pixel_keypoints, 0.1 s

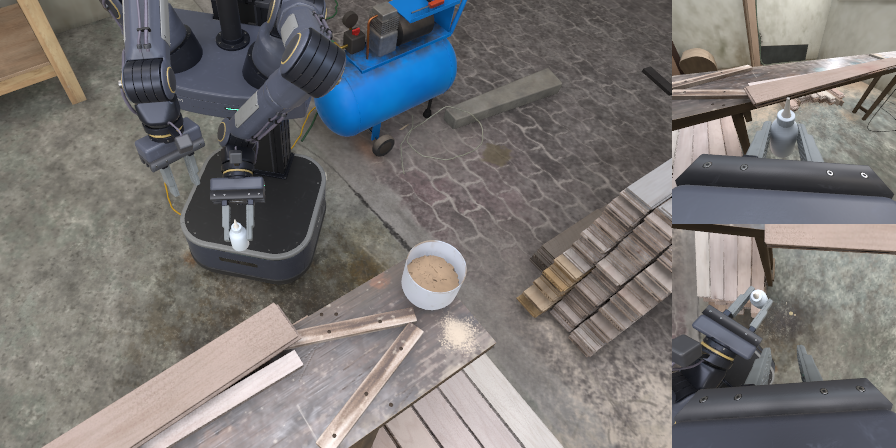R -299 -79 1017, 6 71 70, -74 51 -45, 36. L -205 23 1088, 4 98 -19, -100 4 -5, 35. Camera 1013, 3 -56 -83

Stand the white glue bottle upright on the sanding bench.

R312340515344413505320432502 L419443492413528492436523494
